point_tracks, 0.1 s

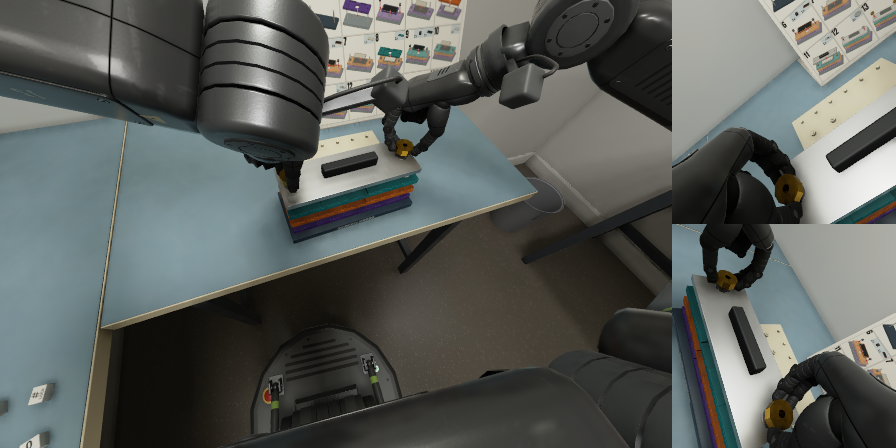R 122 -139 398, -4 48 87, -87 -45 21, 23, tips 13 27 124, 24 65 125, 6 64 125, -10 40 60, -21 39 54. L -74 -75 354, -5 49 87, 36 82 -44, 23, tips 15 -28 124, 24 -66 125, 6 -65 125, -10 -40 60, -21 -39 54. Base. Camera 400, 4 -48 -87
0: (432.1, 72.0, 0.293)
1: (415.2, 149.1, 0.393)
2: (392.8, 140.2, 0.402)
3: (0.013, 0.027, 0.124)
4: (0.024, 0.065, 0.125)
5: (0.006, 0.064, 0.125)
6: (-0.010, 0.040, 0.060)
7: (-0.021, 0.039, 0.054)
10: (273.4, 102.6, 0.249)
11: (291.6, 185.4, 0.344)
12: (284.4, 165.6, 0.363)
13: (0.015, -0.028, 0.124)
14: (0.024, -0.066, 0.125)
15: (0.006, -0.065, 0.125)
16: (-0.010, -0.040, 0.060)
17: (-0.021, -0.039, 0.054)
base: (0.000, 0.000, 0.000)

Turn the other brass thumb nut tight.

0: (431.6, 71.3, 0.292)
1: (408.4, 149.1, 0.391)
2: (398.0, 139.5, 0.402)
3: (0.019, 0.045, 0.119)
4: (0.023, 0.057, 0.123)
5: (0.005, 0.056, 0.122)
6: (-0.010, 0.040, 0.059)
7: (-0.020, 0.040, 0.053)
10: (273.5, 102.5, 0.249)
11: (286.8, 182.0, 0.347)
12: (290.1, 168.6, 0.361)
13: (0.017, -0.046, 0.119)
14: (0.022, -0.056, 0.123)
15: (0.005, -0.057, 0.122)
16: (-0.010, -0.041, 0.058)
17: (-0.021, -0.040, 0.053)
